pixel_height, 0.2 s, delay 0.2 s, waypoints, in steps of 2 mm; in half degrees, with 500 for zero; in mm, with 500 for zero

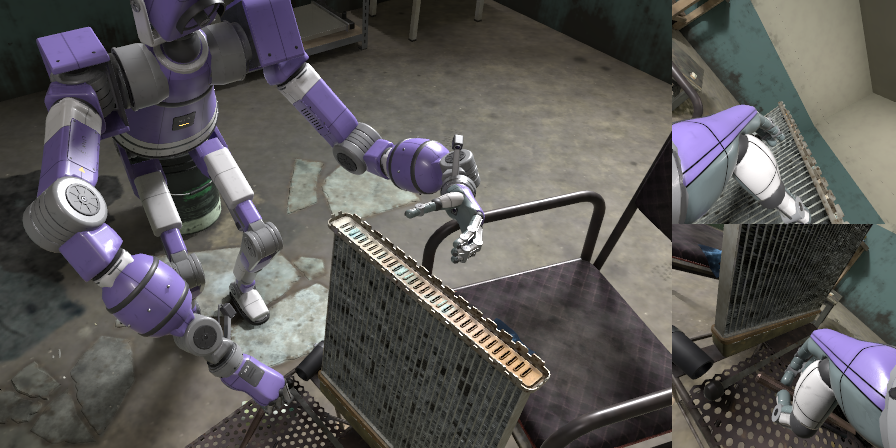R -132 1001 590, 6 100 7, 91 -2 -42, 2, tips 17 33 107, 19 54 108, 6 45 63, -10 43 55. L 161 665 710, -76 -11 -64, -65 0 76, 90, tips 15 6 124, 21 -99 125, 4 -99 125, -12 -100 122. Camera 1495, -1 68 74, 100 1 0

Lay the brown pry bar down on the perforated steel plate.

R270420214492501507498t501518488i506477479m500499500r500500500 L434228415501499499501t500500499i500500500m500500501r500499500
